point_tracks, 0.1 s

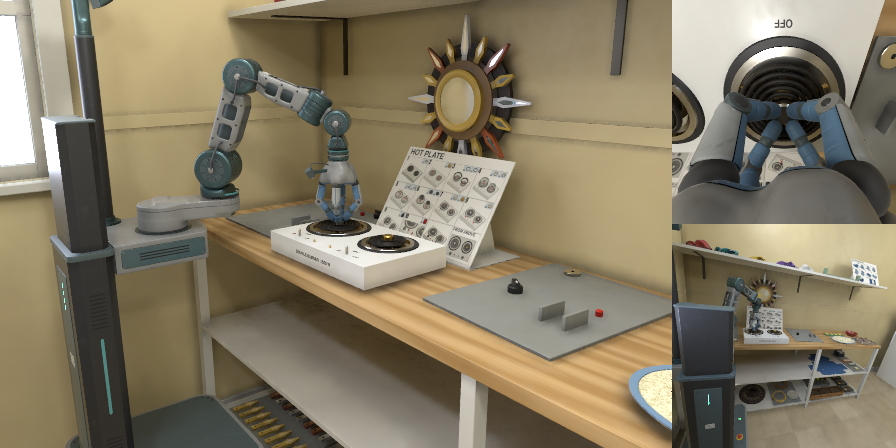R 9 -24 1707, 2 97 25, 15 -25 96, 17, tips 0 -18 154, 18 0 154, 0 17 154, -17 0 154. Base. Camera 505, -2 -97 -25
0: (337.7, 172.8, 1.677)
1: (337.4, 216.2, 1.690)
2: (339.3, 213.2, 1.725)
3: (0.000, -0.018, 0.154)
4: (0.018, 0.000, 0.154)
5: (0.000, 0.017, 0.154)
6: (-0.017, 0.000, 0.154)
base: (0.000, 0.000, 0.000)

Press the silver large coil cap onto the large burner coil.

0: (337.5, 172.8, 1.678)
1: (336.3, 217.3, 1.678)
2: (339.6, 212.1, 1.738)
3: (0.000, -0.034, 0.157)
4: (0.033, 0.000, 0.158)
5: (0.000, 0.033, 0.157)
6: (-0.033, 0.000, 0.157)
base: (0.000, 0.000, 0.001)
